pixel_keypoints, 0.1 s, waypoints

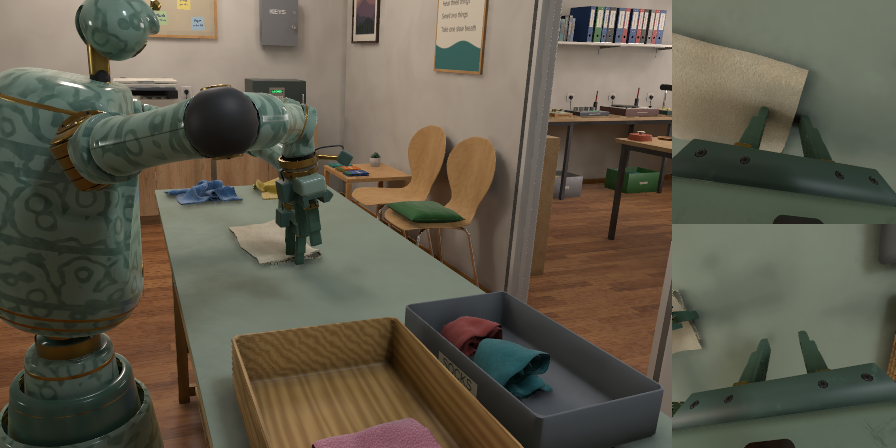R -48 20 1115, 12 92 36, 44 28 -85, 40. L -95 70 1393, -7 93 37, 45 36 -82, 43. Base. Camera 469, 2 -96 -28

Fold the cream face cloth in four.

R464422500 L459473504462552507453539501 B500500500
